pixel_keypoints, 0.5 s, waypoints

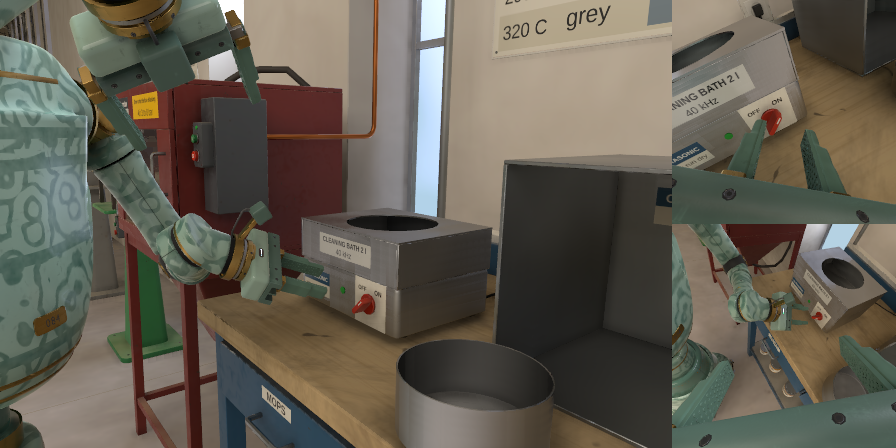R -139 -110 491, 8 46 89, 90 -41 13, 110. L -31 91 812, 87 29 40, 13 65 -75, 37. Camera 358, 0 -98 -18

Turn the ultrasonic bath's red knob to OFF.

R307179500 L466565449513619516497580505
